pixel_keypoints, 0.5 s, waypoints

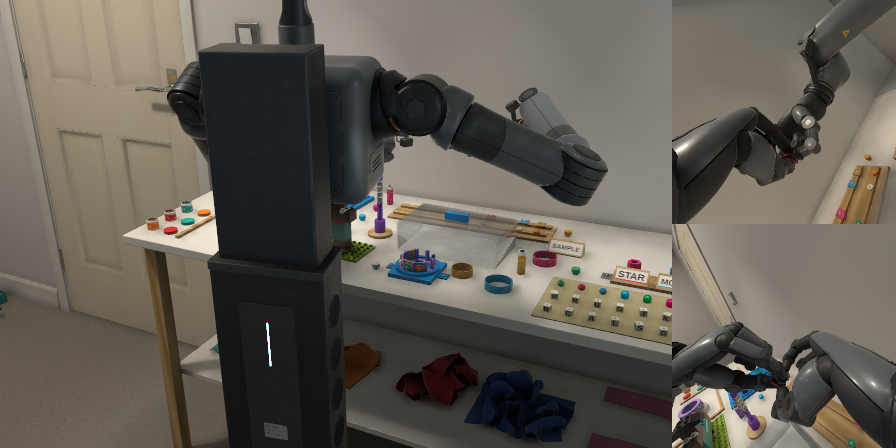R 297 -185 1725, -83 47 29, 1 -51 86, 10, tips 17 27 107, 25 63 109, 6 44 65, -13 42 58. L 290 -197 1716, 62 55 55, -68 73 4, 0, tips 17 -37 123, 24 -56 124, 6 -45 63, -14 -43 56. Base. Camera 725, -3 -93 -38

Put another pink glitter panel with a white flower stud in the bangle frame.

R675343501631389499630379503t500502500i500502500m500500509r500499507 L584330496609383495616374495t502491497i499509497m500500500r500501500 B500500500
